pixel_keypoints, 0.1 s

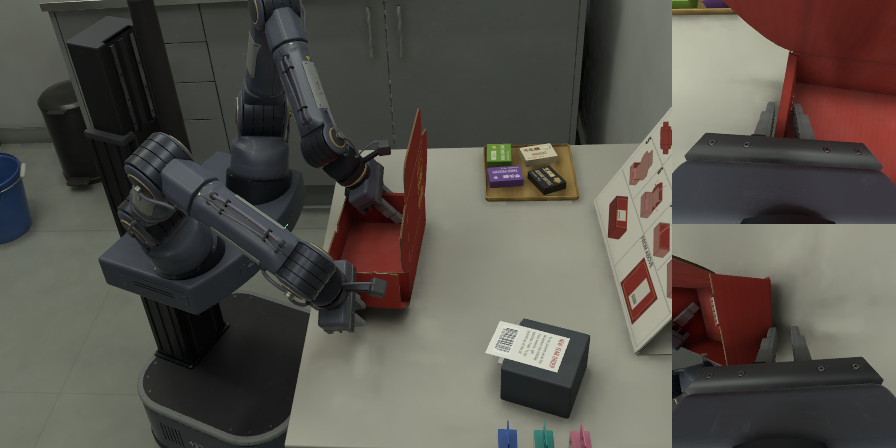R 38 155 1451, 37 38 85, -4 92 -39, 20. L 126 -25 1709, 67 55 49, -9 72 -69, 25. Base. Camera 1885, -10 -79 -61

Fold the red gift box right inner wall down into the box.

R494589505525582507527645499 L522437503561498503561475503
